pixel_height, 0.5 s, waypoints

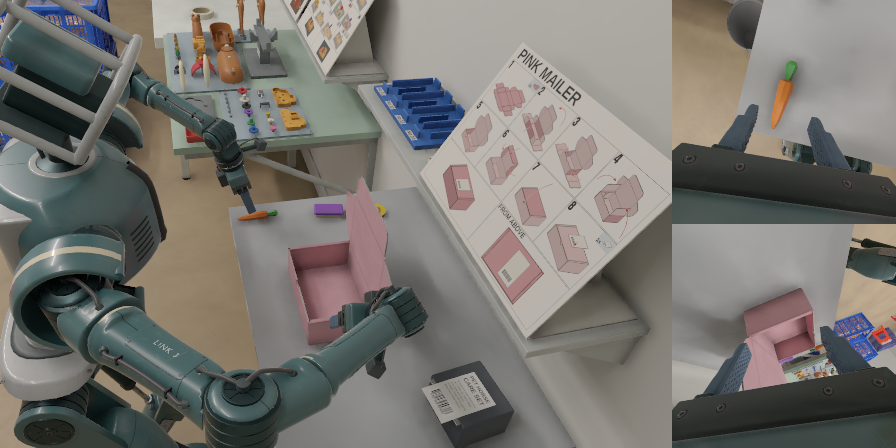R 93 812 699, -23 79 56, -97 -15 -18, 86. L -172 910 1178, 27 96 9, 33 -1 -95, 62. Base. Camera 981, 4 64 77, 100 -6 0

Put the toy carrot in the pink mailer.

R363317182511541558500 L247199070 B500500500
